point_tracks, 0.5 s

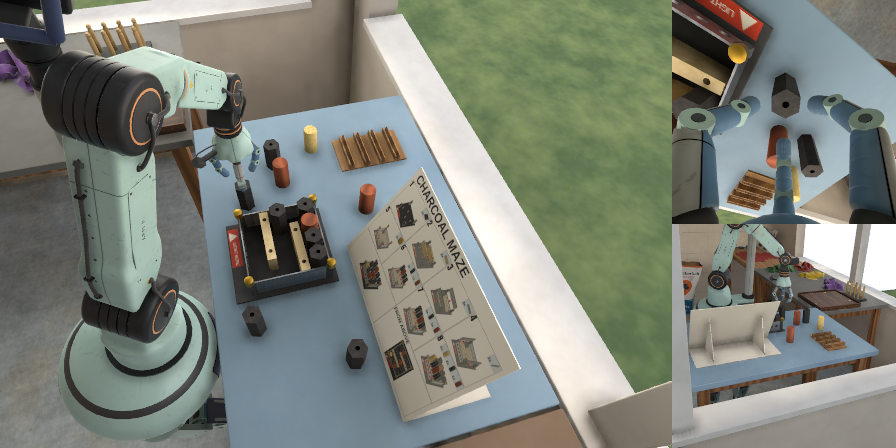R -234 -120 1035, -3 55 83, -29 -80 52, 56, tips 0 -36 147, 31 18 147, -31 18 147. Base. Camera 932, 1 -55 -84
0: (230.1, 138.5, 0.935)
1: (241.6, 185.6, 1.016)
2: (236.3, 162.6, 1.055)
3: (0.000, -0.036, 0.147)
4: (0.031, 0.018, 0.147)
5: (-0.031, 0.018, 0.147)
base: (0.000, 0.000, 0.000)

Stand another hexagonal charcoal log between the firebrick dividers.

0: (228.2, 140.7, 0.948)
1: (239.8, 187.3, 1.028)
2: (235.7, 164.3, 1.068)
